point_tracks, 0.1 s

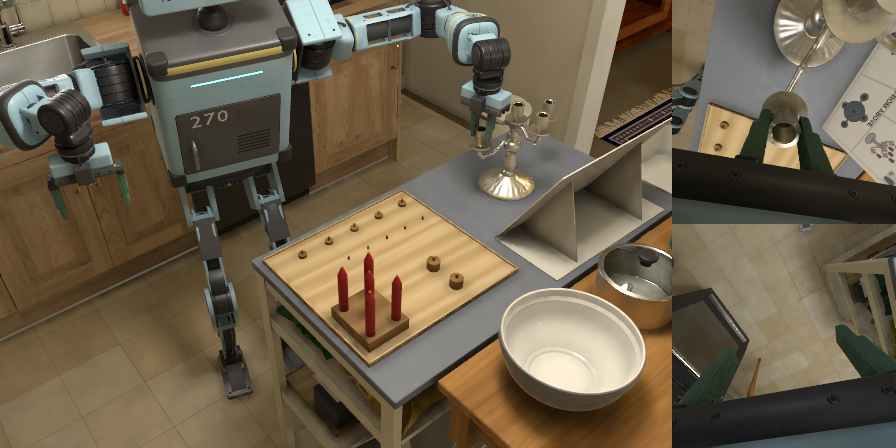R -483 -39 1330, 4 78 63, 93 -26 26, 110. L 360 -225 1637, 4 78 63, 73 41 -55, 29. Base. Camera 1077, -4 -78 -63
0: (77.6, 153.2, 1.254)
1: (61.1, 211.8, 1.313)
2: (127.3, 195.3, 1.347)
10: (485.7, 88.4, 1.562)
11: (489.0, 135.6, 1.624)
12: (472.1, 129.0, 1.651)
base: (0.000, 0.000, 0.000)

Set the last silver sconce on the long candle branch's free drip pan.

0: (77.6, 153.1, 1.254)
1: (61.2, 211.7, 1.313)
2: (127.4, 195.2, 1.347)
10: (485.6, 89.3, 1.562)
11: (482.3, 135.1, 1.630)
12: (478.5, 131.1, 1.645)
